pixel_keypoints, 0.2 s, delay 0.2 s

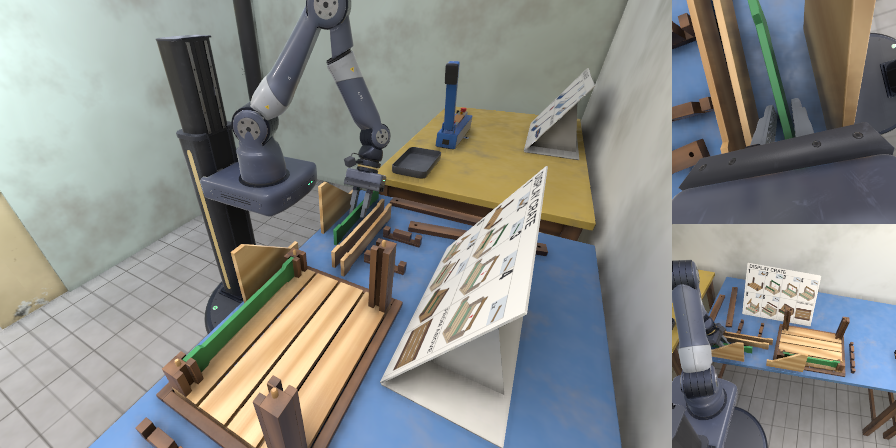R 65 -35 958, -21 97 15, -88 -25 41, 24. Base. Camera 1293, -3 -83 -56

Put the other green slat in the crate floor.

R530422500524483506518480495
